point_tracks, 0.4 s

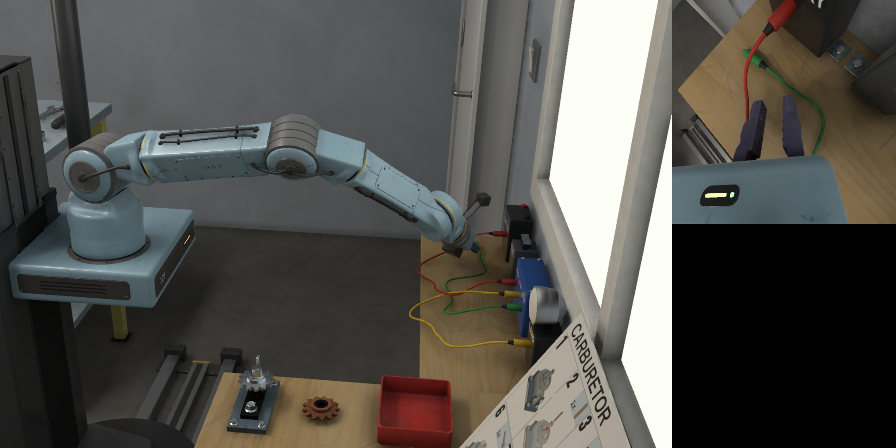R 298 51 1719, 51 35 79, 74 29 -60, 21. Base. Camera 799, 2 -91 -42
0: (449.9, 227.6, 1.624)
1: (463.5, 243.5, 1.731)
2: (479.3, 249.2, 1.706)
base: (0.000, 0.000, 0.000)

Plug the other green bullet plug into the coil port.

0: (458.1, 230.4, 1.648)
1: (470.3, 246.0, 1.756)
2: (486.1, 251.8, 1.731)
